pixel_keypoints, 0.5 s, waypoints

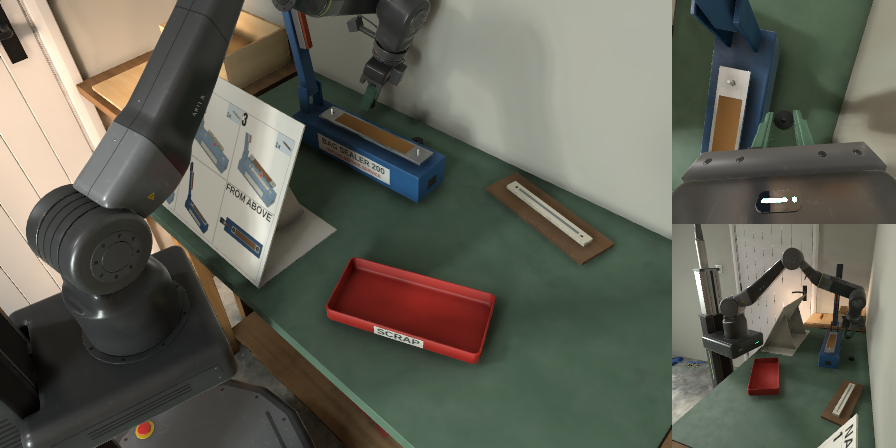R 74 -270 1175, -24 57 79, 46 -65 61, 26. Base. Camera 736, -7 -70 -71

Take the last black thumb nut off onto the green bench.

R562289546541355548549342542 B500500500
